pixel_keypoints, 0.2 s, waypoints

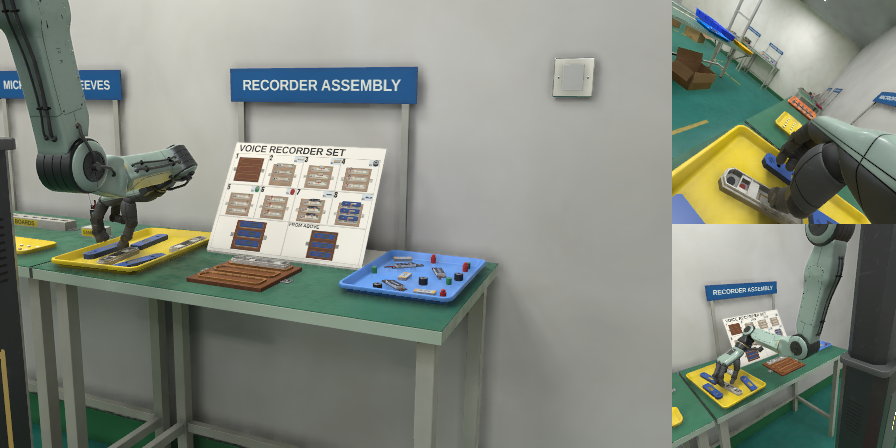R -545 36 1600, -26 93 26, -91 -32 24, 36, tips 19 29 149, 30 83 150, 8 84 150, -13 48 80. Base. Camera 399, 1 -98 -19

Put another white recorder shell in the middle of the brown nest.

R282449501289524498272519498t500501500i500500500m500500500r500500500
